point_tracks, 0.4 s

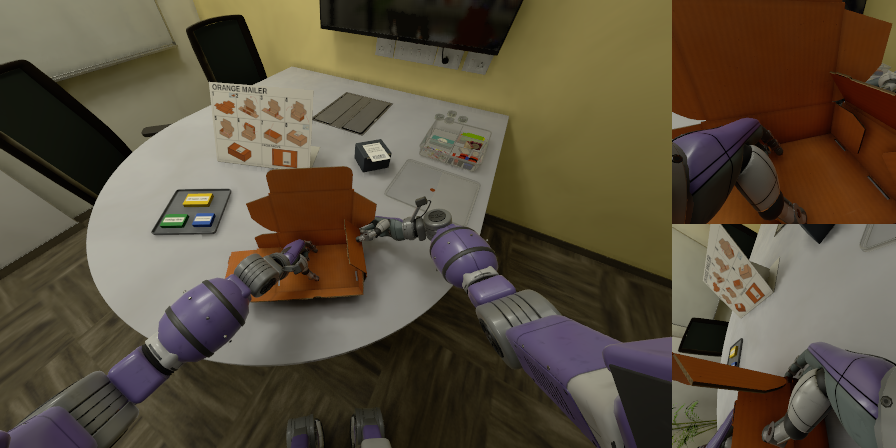R 57 30 648, -92 34 -17, -27 -27 93, 46, tips 16 7 125, 15 92 126, 6 43 71, -10 40 63. L -62 116 665, 51 49 70, 9 78 -62, 52, tips 15 -1 124, 15 -92 125, 6 -44 74, -10 -40 66. Base. Head -6 52. Camera 1361, 0 -62 -79
0: (391.2, 219.2, 0.668)
1: (358.8, 237.0, 0.617)
2: (350.8, 229.9, 0.678)
3: (0.016, 0.007, 0.125)
4: (0.015, 0.092, 0.126)
5: (0.006, 0.043, 0.071)
6: (-0.010, 0.040, 0.063)
10: (287.2, 244.9, 0.581)
11: (314.4, 273.3, 0.642)
12: (313.6, 251.6, 0.687)
13: (0.015, -0.001, 0.124)
14: (0.015, -0.092, 0.125)
15: (0.006, -0.044, 0.074)
16: (-0.010, -0.040, 0.066)
base: (0.000, 0.000, 0.000)
head: (-0.105, 0.908)

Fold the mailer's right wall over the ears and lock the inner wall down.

0: (391.5, 230.3, 0.651)
1: (352.3, 241.5, 0.626)
2: (349.5, 233.1, 0.669)
3: (0.015, 0.012, 0.125)
4: (0.015, 0.084, 0.126)
6: (-0.010, 0.041, 0.063)
10: (288.3, 248.4, 0.588)
11: (314.6, 273.8, 0.656)
12: (314.0, 256.5, 0.691)
13: (0.006, -0.010, 0.124)
14: (0.014, -0.090, 0.125)
15: (0.006, -0.044, 0.073)
16: (-0.010, -0.040, 0.065)
head: (-0.105, 0.906)
